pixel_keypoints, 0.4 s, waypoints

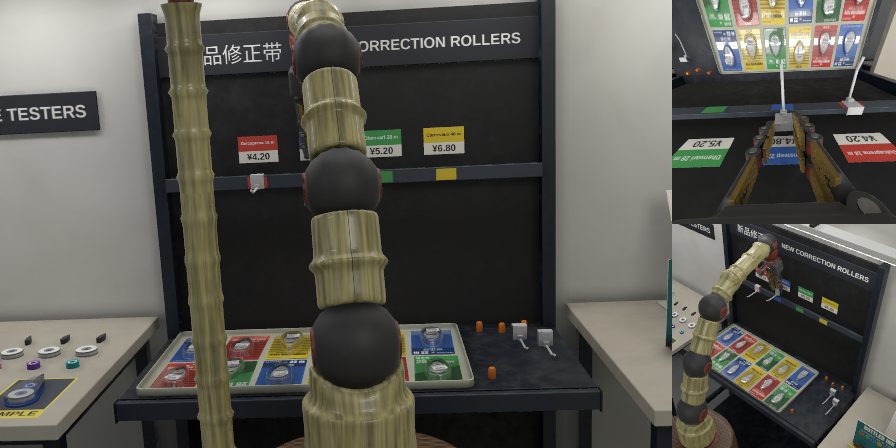R -42 -171 1709, 7 90 43, -100 4 6, 29. Base. Camera 566, -5 -98 -18

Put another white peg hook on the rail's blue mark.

R477306500490384500471385500
